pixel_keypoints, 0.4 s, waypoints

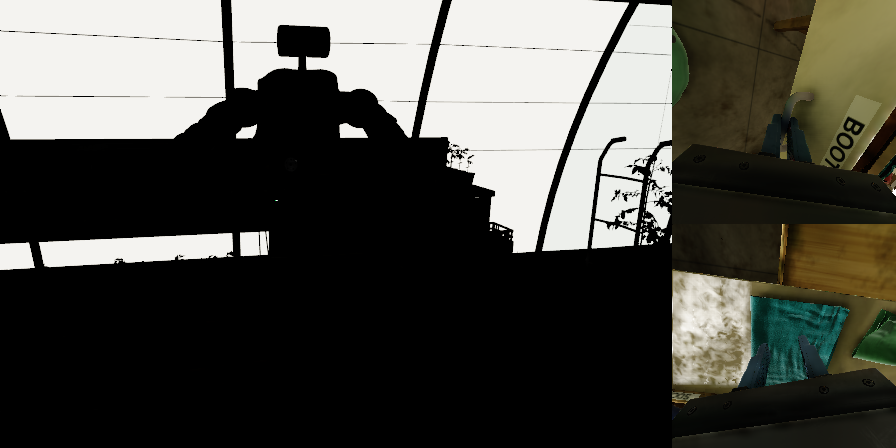R -119 37 1342, -5 98 20, 84 -7 54, 41. L -23 177 1802, 13 92 -36, 19 -38 -90, 10. Base. Camera 1282, 1 -97 -23

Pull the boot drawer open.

R459456500 L488523505493565508491567502 B500500500
